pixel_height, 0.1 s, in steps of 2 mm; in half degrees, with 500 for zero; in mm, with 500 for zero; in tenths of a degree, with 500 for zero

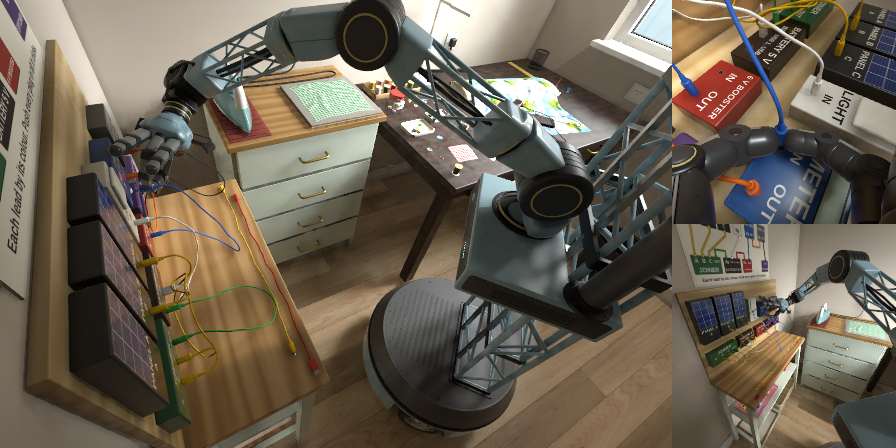R -356 516 523, -14 39 -91, 22 -89 -41, 4, tips 0 -17 158, 30 113 167, 0 10 160, -30 126 156. Base. Camera 1519, 8 75 66, 99 -10 0

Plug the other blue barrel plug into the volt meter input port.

R140186503500498499496t500506497i500500500m500490494r500500500 B500500500
